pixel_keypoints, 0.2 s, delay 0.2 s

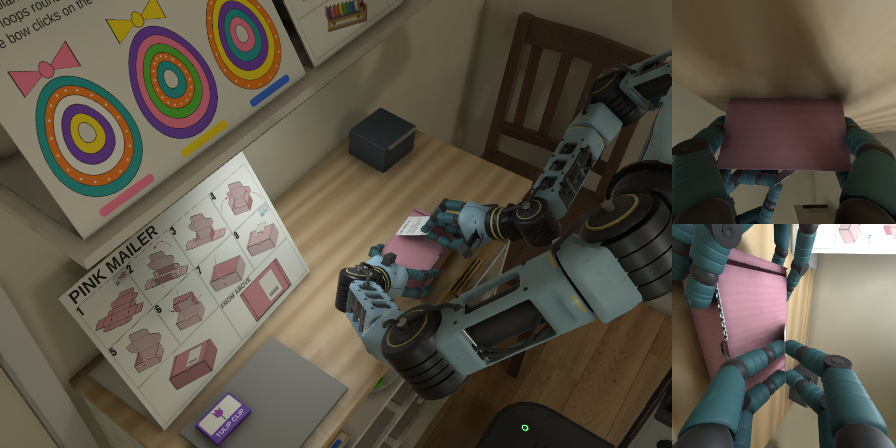R 193 4 1316, -71 3 70, -46 -78 -43, 0, tips 18 -5 131, 19 7 131, -19 7 130, -19 -5 130. L 134 89 1321, 45 -11 88, -84 -39 38, 108, tips 19 62 131, 19 -62 131, -19 -62 131, -19 60 132. Base. Camera 1066, -1 -68 -73

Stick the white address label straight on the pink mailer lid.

R639483497599512504593501507t500507496i500487494m500487493r500511495 L542582500541548498591583503t500489503i500517504m500516503r500486503 B500500500
